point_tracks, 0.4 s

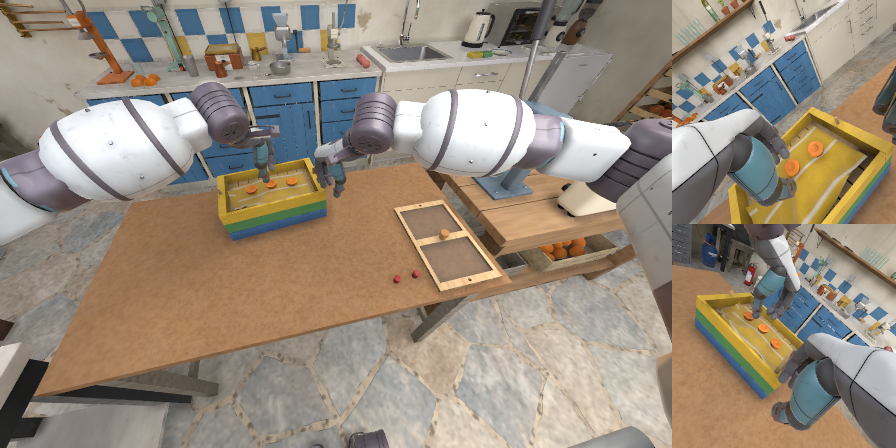R -14 -108 648, 0 64 77, -60 -62 51, 34, tips 21 31 153, 30 85 155, 6 85 154. L -211 -161 683, 0 64 77, 6 76 -64, 34, tips 21 -31 153, 30 -85 154, 6 -85 155. Base. Head -12 50. Camera 599, 0 -64 -77
0: (329.1, 148.3, 0.555)
1: (335.6, 190.6, 0.634)
2: (324.7, 180.6, 0.661)
3: (0.021, 0.031, 0.153)
4: (0.030, 0.085, 0.155)
5: (0.006, 0.085, 0.154)
10: (255.2, 132.8, 0.591)
11: (264.5, 175.8, 0.665)
12: (267.0, 164.9, 0.700)
13: (0.021, -0.031, 0.153)
14: (0.030, -0.085, 0.154)
15: (0.006, -0.085, 0.155)
base: (0.000, 0.000, 0.000)
head: (-0.209, 0.873)

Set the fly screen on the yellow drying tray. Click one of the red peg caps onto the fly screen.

0: (356.8, 152.0, 0.552)
1: (361.1, 193.2, 0.633)
2: (346.7, 184.7, 0.656)
3: (0.021, 0.030, 0.153)
4: (0.030, 0.084, 0.154)
10: (279.6, 144.9, 0.559)
11: (284.6, 188.7, 0.633)
12: (289.8, 176.8, 0.668)
13: (0.022, -0.032, 0.153)
